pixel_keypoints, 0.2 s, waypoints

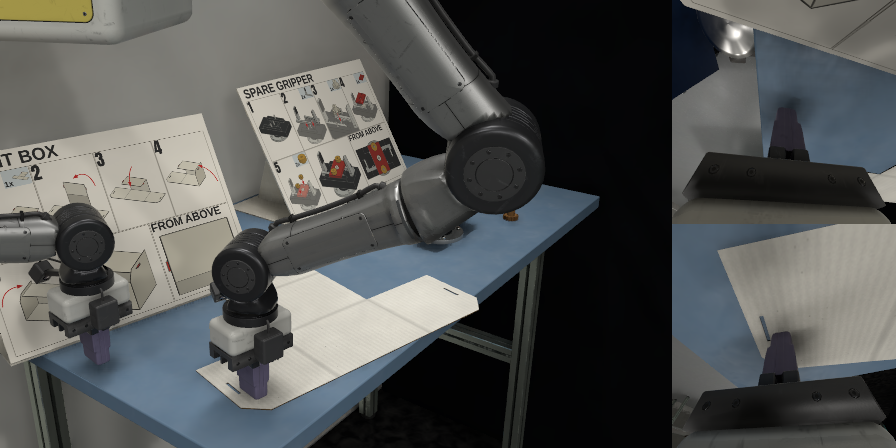R -109 210 990, -1 93 37, 75 -24 62, 0. L -332 176 1045, -1 92 39, 70 -27 66, 0. Base. Camera 584, 0 -93 -38

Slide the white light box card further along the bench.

R430617513428741512439731512 L273570505291679506275689503 B500500500
